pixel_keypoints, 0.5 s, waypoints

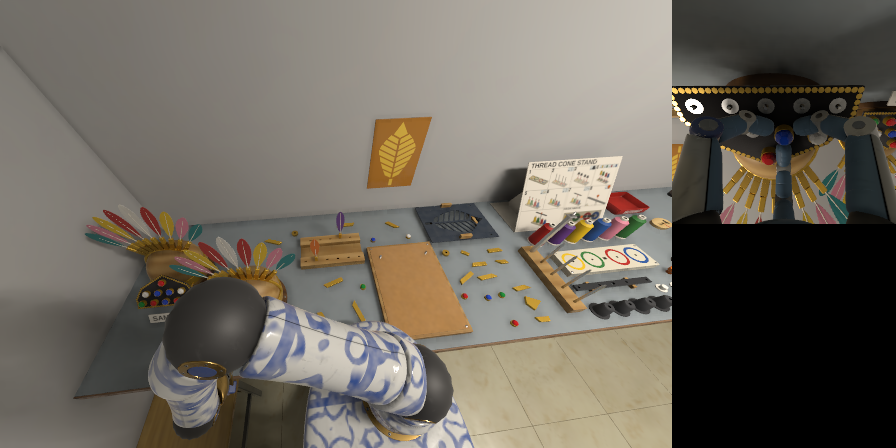R -277 304 659, -9 -17 98, -89 -42 -15, 25, tips 0 -21 132, 18 10 132, -18 10 132. Base. Camera 1609, 0 -67 -74

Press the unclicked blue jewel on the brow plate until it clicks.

R388704476413661482395651479t500500500i501501500m499501500 B500500500
